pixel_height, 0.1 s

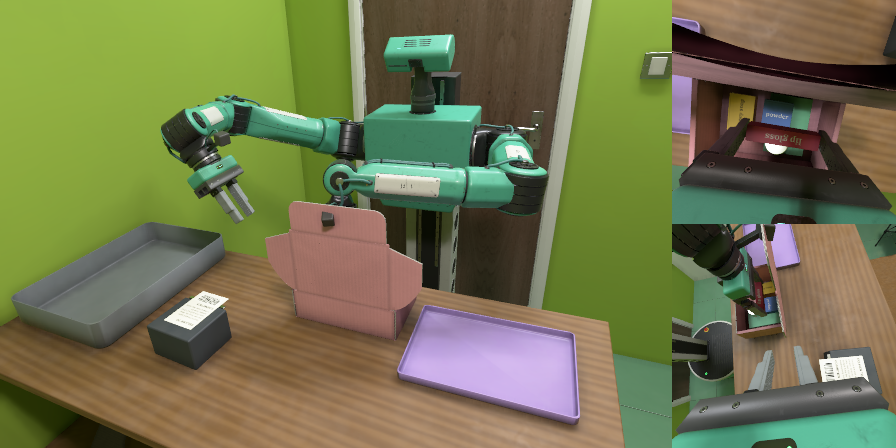R -227 375 863, 50 84 -23, -42 0 -91, 30. L -27 514 831, -8 98 -18, -90 1 43, 98. Base. Camera 621, -3 43 90, 100 7 0

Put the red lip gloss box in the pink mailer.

R241213246500500500500 L339276093500499500497 B500500500
